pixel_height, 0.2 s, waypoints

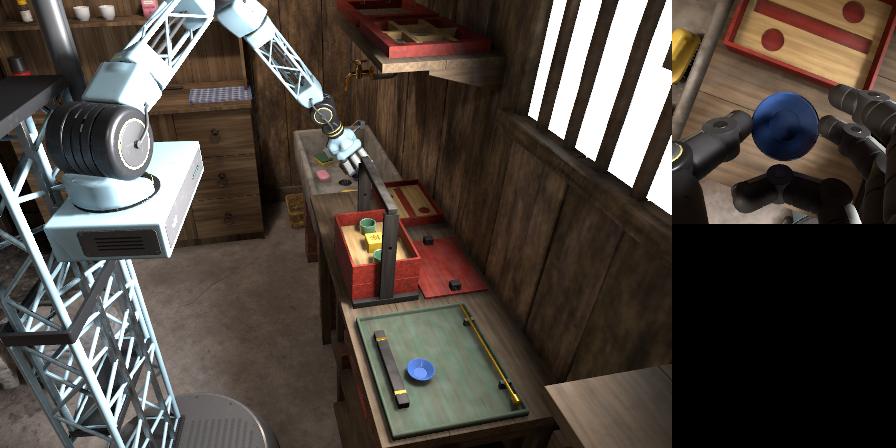R 66 761 1453, 41 89 22, 48 0 -88, 58, tips 0 -40 175, 30 47 178, 0 41 179, -30 -25 126. Base. Camera 937, -1 56 83, 100 1 0

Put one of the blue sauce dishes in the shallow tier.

R369169160500500499485t500505499i500500500m500492499r500500501 B500500500
